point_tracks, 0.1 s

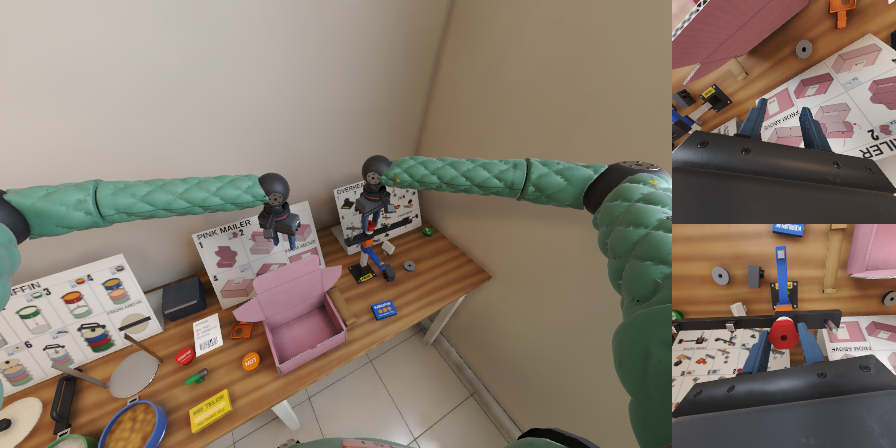R 115 1 837, -1 73 69, -79 41 -44, 38. L -163 61 776, 0 72 70, -95 -21 22, 46. Base. Camera 863, 0 -72 -69
0: (372.7, 195.0, 0.755)
1: (374.9, 219.8, 0.850)
2: (362.4, 226.8, 0.824)
10: (277.1, 214.3, 0.692)
11: (274.1, 240.0, 0.783)
12: (293.0, 244.7, 0.768)
base: (0.000, 0.000, 0.000)

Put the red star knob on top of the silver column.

0: (372.5, 195.9, 0.757)
1: (373.7, 221.2, 0.850)
2: (363.4, 227.0, 0.829)
10: (277.2, 214.3, 0.692)
11: (274.2, 240.0, 0.783)
12: (293.0, 244.7, 0.768)
